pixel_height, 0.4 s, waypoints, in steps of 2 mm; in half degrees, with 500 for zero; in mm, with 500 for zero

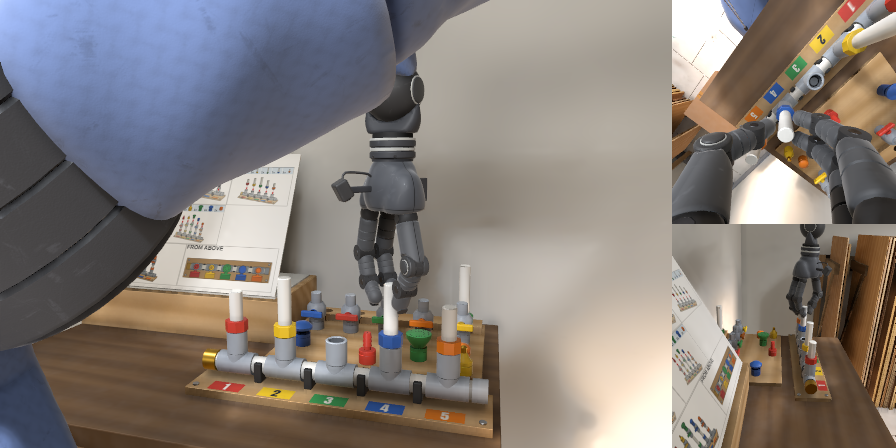R 74 187 682, 0 100 0, -38 0 92, 21, tips 0 -23 177, 15 21 178, -15 21 178. Camera 1168, 0 14 99, 100 1 0

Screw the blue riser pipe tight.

R392291490500413499502t500499500i500501500m500501500
